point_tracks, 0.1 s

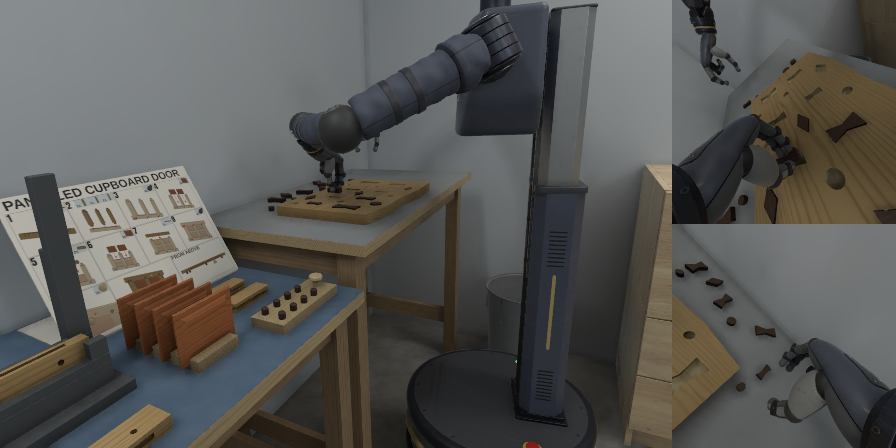R 114 -284 1582, 5 96 27, -95 -3 30, 50, tips 15 14 124, 23 80 125, 6 79 125, -10 40 66, -21 39 60. L -3 -110 1262, 9 94 33, -53 32 -79, 8, tips 15 -35 123, 24 -58 125, 6 -58 124, -10 -43 56, -22 -42 51. Base. Camera 1133, -5 -96 -27
0: (364.2, 114.5, 1.550)
1: (374.5, 147.2, 1.571)
2: (356.2, 147.6, 1.592)
3: (0.015, 0.014, 0.124)
4: (0.023, 0.080, 0.125)
5: (0.006, 0.079, 0.125)
6: (-0.010, 0.040, 0.066)
7: (-0.021, 0.039, 0.060)
10: (330.3, 146.1, 1.223)
11: (331.4, 187.3, 1.251)
12: (336.4, 184.9, 1.273)
13: (0.015, -0.035, 0.123)
14: (0.024, -0.058, 0.125)
15: (0.006, -0.058, 0.124)
16: (-0.010, -0.043, 0.056)
17: (-0.022, -0.042, 0.051)
base: (0.000, 0.000, 0.000)

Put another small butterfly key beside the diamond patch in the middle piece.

0: (364.2, 114.5, 1.550)
1: (374.5, 147.2, 1.572)
2: (356.2, 147.6, 1.593)
3: (0.015, 0.015, 0.124)
5: (0.006, 0.079, 0.126)
6: (-0.010, 0.040, 0.067)
10: (329.9, 148.7, 1.226)
11: (331.8, 189.5, 1.257)
12: (335.4, 187.7, 1.273)
13: (0.016, -0.045, 0.120)
14: (0.023, -0.053, 0.123)
15: (0.006, -0.053, 0.122)
16: (-0.011, -0.043, 0.055)
17: (-0.021, -0.041, 0.052)
